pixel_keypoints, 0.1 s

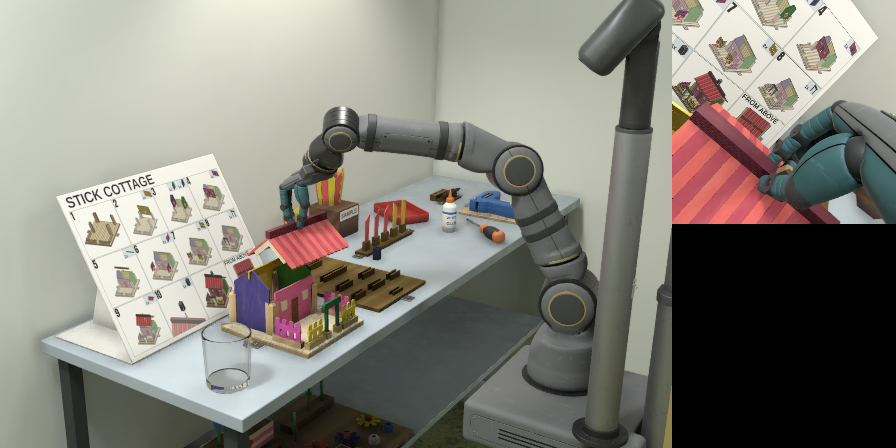R -75 -4 1582, 1 95 31, -72 -21 66, 7, tips 13 29 105, 18 47 106, 3 49 105. Base. Camera 653, 0 -95 -30

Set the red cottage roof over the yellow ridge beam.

R436412478441508480432506476t502513496i498491496m501497499 B500500500
